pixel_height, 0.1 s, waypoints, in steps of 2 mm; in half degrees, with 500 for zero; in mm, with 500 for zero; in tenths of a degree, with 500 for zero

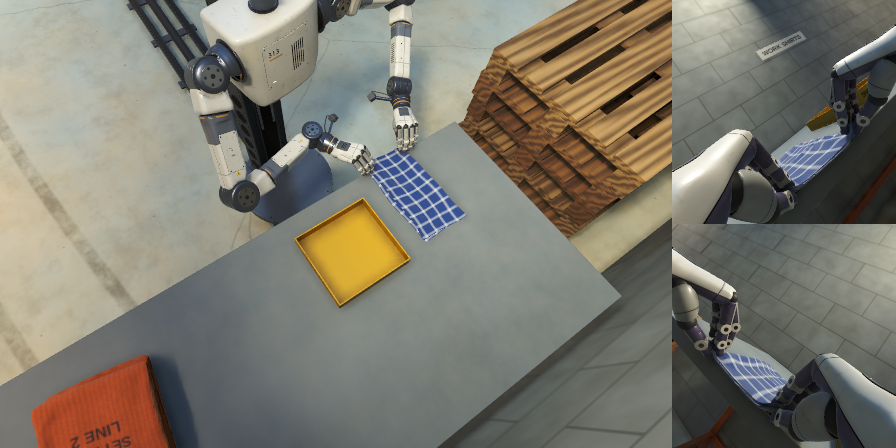R 135 1191 741, 64 71 -30, 64 -71 -31, 0, tips 15 41 125, 22 54 126, 3 51 127, -13 47 122, -27 49 109. L 245 1190 815, 5 71 -71, -6 71 70, 0, tips 13 -36 125, 17 -50 125, 4 -51 127, -13 -47 122, -27 -49 110. Base. Camera 2006, 2 91 40, 100 -2 0

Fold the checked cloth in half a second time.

R370165413499500501500t502523490i498486495m501491495r500500500l500500500 L401146413500500500500t505475490i502513495m501509495r500500500l500500500 B500500500
